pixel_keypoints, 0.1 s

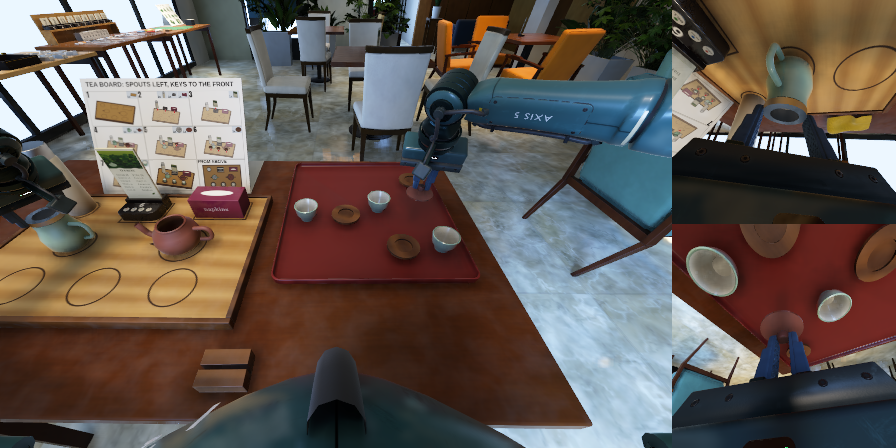R 193 -92 556, 10 47 88, -96 -18 20, 15. L -576 -24 486, -49 40 77, -51 59 -63, 55. Base. Head 0 43. Camera 1178, 0 -73 -68

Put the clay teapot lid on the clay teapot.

R598377500590439501579436498 L177432505174505487238462519 B500500500 E499499
